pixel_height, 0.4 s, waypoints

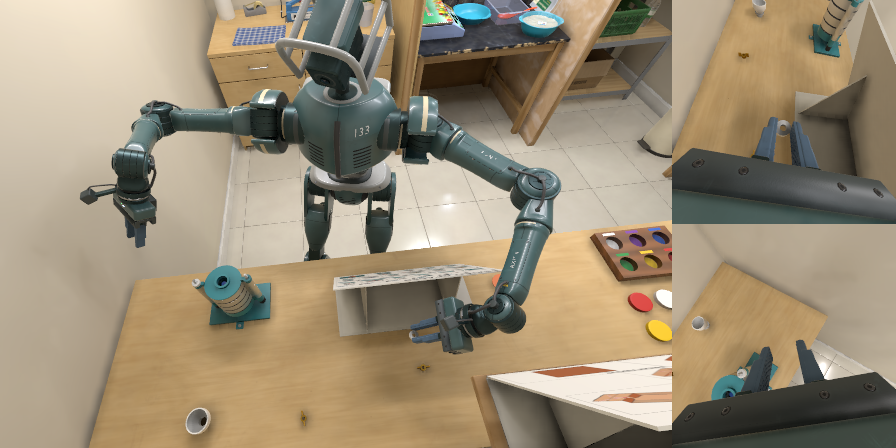R -546 659 424, -34 86 -37, -74 -1 67, 34. L 152 787 209, -70 71 1, 1 -1 100, 19. Base. Camera 983, -5 83 56, 100 6 0

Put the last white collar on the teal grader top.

R135237324 L352323257500507500481 B500500500
